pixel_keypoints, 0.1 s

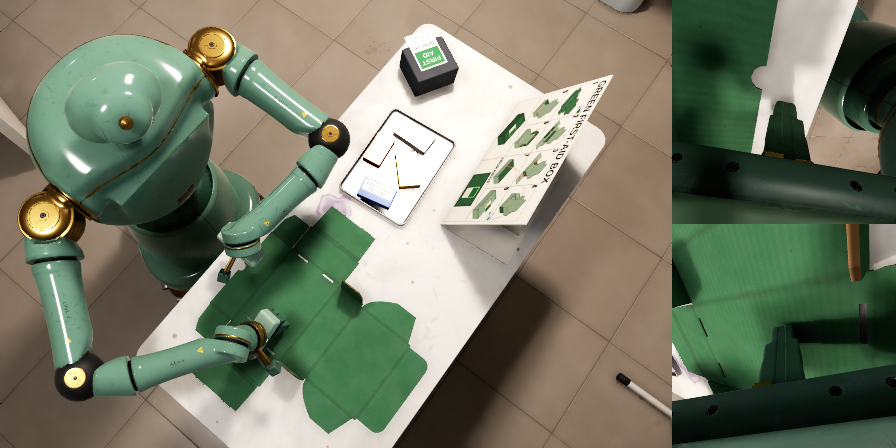R -126 242 1327, 43 -2 90, -53 80 27, 0. L -236 66 1386, -16 17 97, -77 -64 -2, 0. Base. Camera 2093, -1 -30 -95

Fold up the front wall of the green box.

R420664507450645507446655506 L406530502403535502410543502 B500500500
